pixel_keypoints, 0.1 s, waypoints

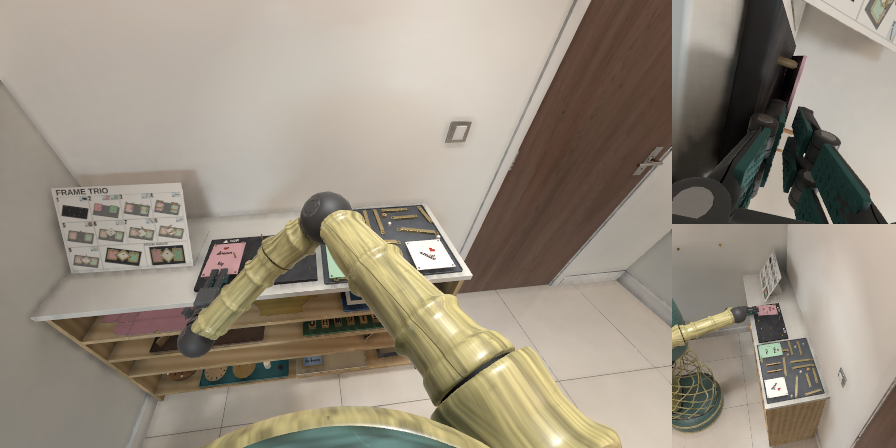R -390 173 859, -11 -56 82, -1 -82 -57, 10. Base. Head -9 40. Camera 728, 0 -76 -65

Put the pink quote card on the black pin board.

R373618497385581501381568495 B500500501 E505499
